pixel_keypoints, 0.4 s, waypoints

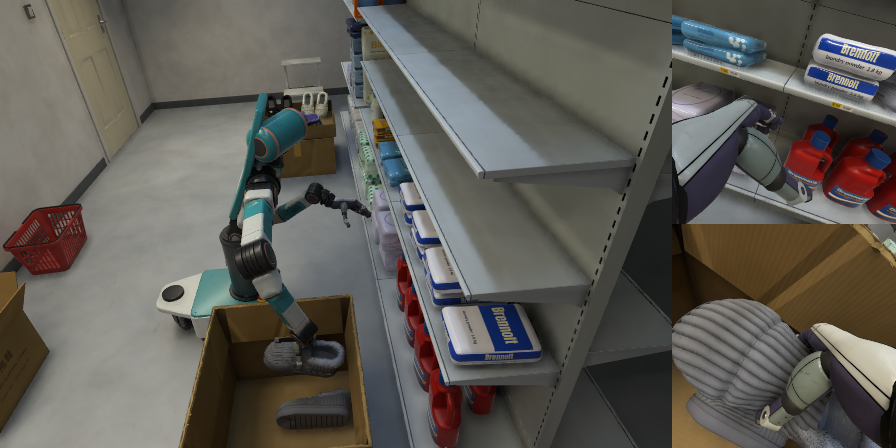R -132 478 1572, -4 91 41, -5 -41 91, 88, tips 16 -10 122, 20 95 121, 4 93 123, -13 94 119, -28 103 97. L 98 -21 1845, 52 83 -21, -81 41 -41, 93, tips 15 10 122, 21 -103 119, 4 -105 123, -13 -106 119, -28 -102 98. Camera 1559, -6 -83 -56

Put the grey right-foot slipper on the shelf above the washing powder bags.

R463654500463708504463681496t499521503i500489502m500494500r500498500l500500500 L507457500
